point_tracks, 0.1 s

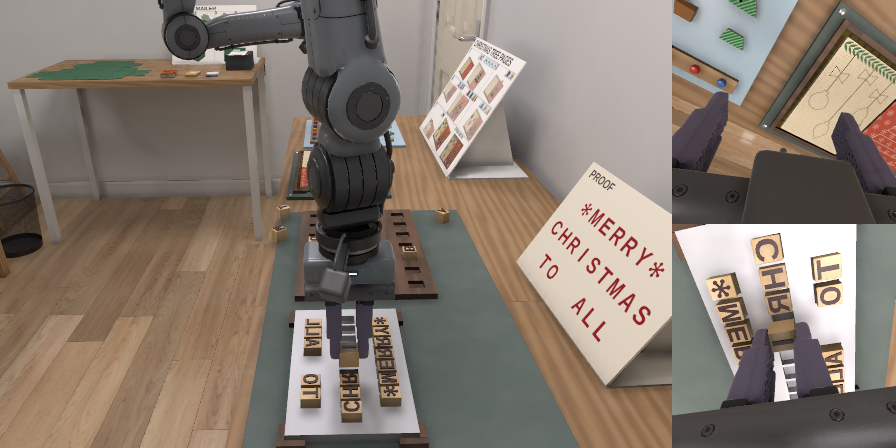R 15 138 638, 1 90 43, -100 2 -1, 21. L 4 -325 1419, 1 90 43, 36 40 -84, 94. Base. Camera 465, -1 -90 -43
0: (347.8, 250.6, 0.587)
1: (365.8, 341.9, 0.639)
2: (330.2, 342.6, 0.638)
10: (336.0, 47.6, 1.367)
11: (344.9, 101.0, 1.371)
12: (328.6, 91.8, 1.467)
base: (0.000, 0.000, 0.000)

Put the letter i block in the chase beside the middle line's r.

0: (347.9, 252.9, 0.588)
1: (361.9, 343.9, 0.640)
2: (334.1, 344.5, 0.639)
